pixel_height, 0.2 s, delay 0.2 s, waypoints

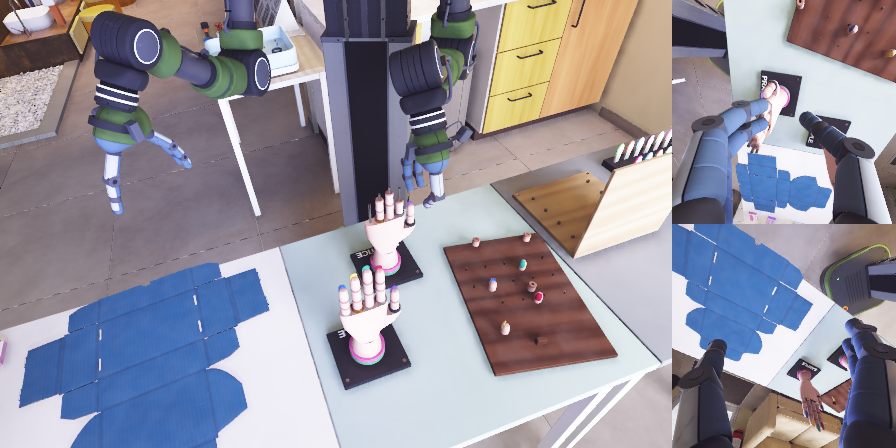R -378 439 576, 0 100 1, 57 0 82, 126, tips 0 -75 146, 12 74 147, -12 74 147. L 116 538 607, -4 99 13, 34 13 -93, 34, tips 0 26 146, 12 -25 147, -12 -25 147. Base. Camera 792, -7 71 70, 100 10 0

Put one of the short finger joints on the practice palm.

R151180353 L459214175499474500501t500501500i500499500m500500500 B500500500
